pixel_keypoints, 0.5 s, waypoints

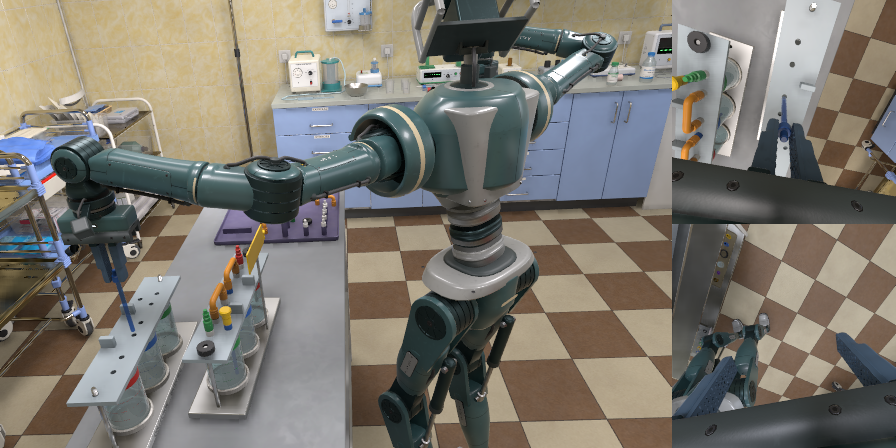R 429 -364 1500, 5 89 46, 78 -33 54, 110. L -381 86 857, 6 88 46, -100 5 3, 14. Base. Camera 731, -5 -89 -46

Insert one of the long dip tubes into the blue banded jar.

R643258500 L263491508273582507290581508 B500500500
